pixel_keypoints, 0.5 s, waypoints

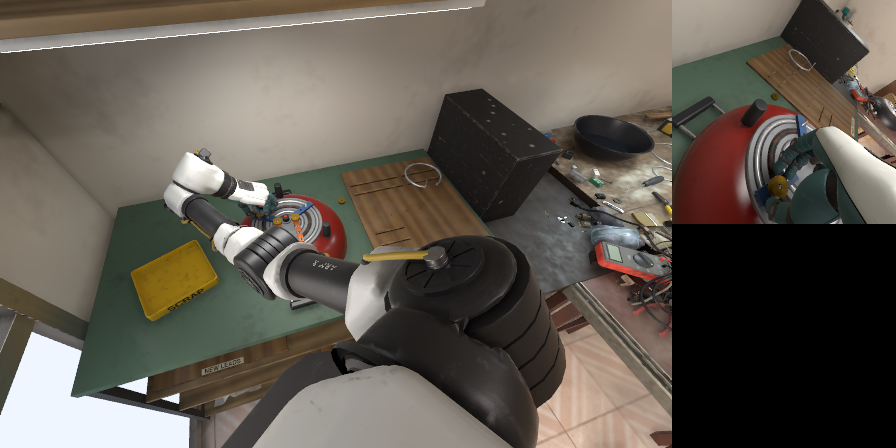R -219 -34 802, 0 63 78, 92 -30 24, 27, tips 15 26 124, 24 68 125, 6 68 125, -10 40 66, -22 39 60. Base. Head -51 51. Camera 732, 0 -63 -78

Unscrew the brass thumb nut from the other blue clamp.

R414435500417485501431478498t500504500i500495500m500496500r500500500l500500500 B500500500
